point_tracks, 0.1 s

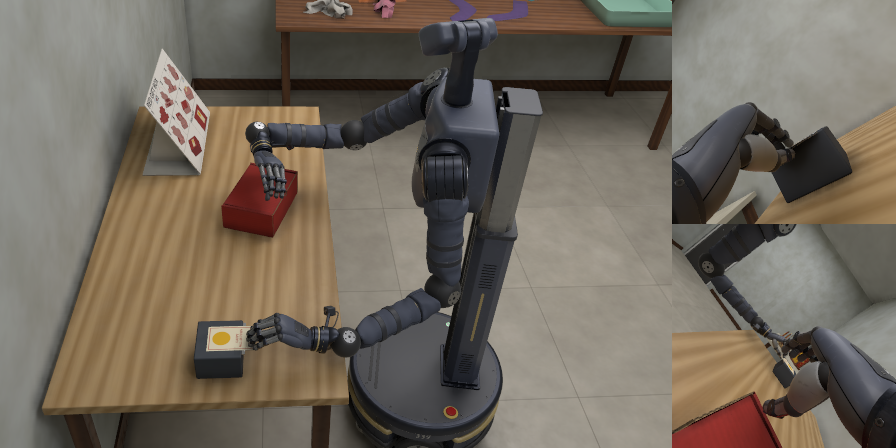R -180 -84 1923, -2 100 -6, 47 -4 -88, 75, tips 15 1 124, 21 92 126, 4 92 125, -12 92 122, -28 94 107. L -197 271 1591, -92 35 19, 39 70 60, 1, tips 15 -40 125, 21 -56 126, 4 -56 125, -12 -54 121, -28 -53 109. Base. Camera 2069, 4 -78 -62
0: (273.7, 152.9, 1.929)
1: (266.5, 195.3, 1.964)
2: (279.3, 192.6, 1.881)
3: (0.015, 0.001, 0.124)
4: (0.021, 0.092, 0.126)
5: (0.004, 0.092, 0.125)
6: (-0.012, 0.092, 0.122)
7: (-0.028, 0.094, 0.107)
10: (298.2, 320.0, 1.569)
11: (254.7, 338.7, 1.597)
12: (250.7, 333.5, 1.585)
13: (0.015, -0.040, 0.125)
14: (0.021, -0.056, 0.126)
15: (0.004, -0.056, 0.125)
16: (-0.012, -0.054, 0.121)
17: (-0.028, -0.053, 0.109)
base: (0.000, 0.000, 0.000)

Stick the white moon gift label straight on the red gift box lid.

0: (273.7, 152.9, 1.929)
1: (266.5, 195.4, 1.964)
2: (279.3, 192.7, 1.880)
3: (0.015, 0.002, 0.124)
10: (298.0, 320.2, 1.569)
11: (254.4, 338.8, 1.597)
12: (250.6, 333.7, 1.585)
13: (0.016, -0.052, 0.120)
14: (0.021, -0.050, 0.124)
15: (0.004, -0.053, 0.124)
16: (-0.012, -0.053, 0.121)
